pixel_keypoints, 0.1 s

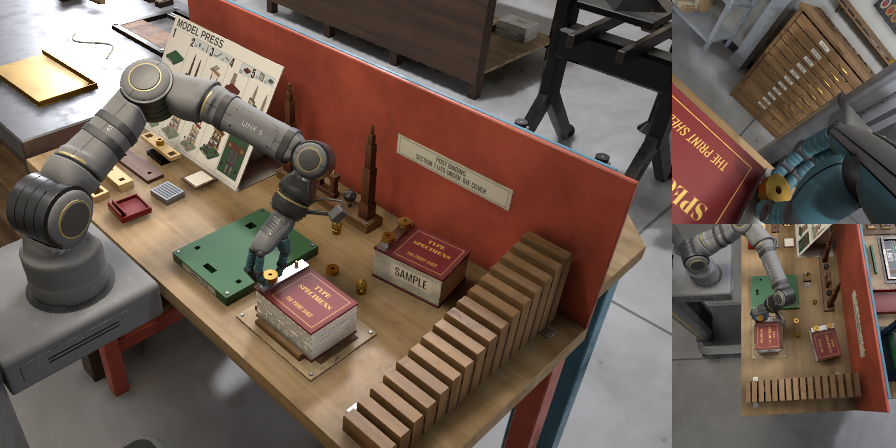R -114 89 1183, -2 80 60, -77 37 -52, 19, tips 13 23 104, 17 56 105, 3 54 105. Base. Camera 1765, 3 -80 -60

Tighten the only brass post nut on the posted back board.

R432492500441574492427575507t501514496i500491498m500495498 B500500500
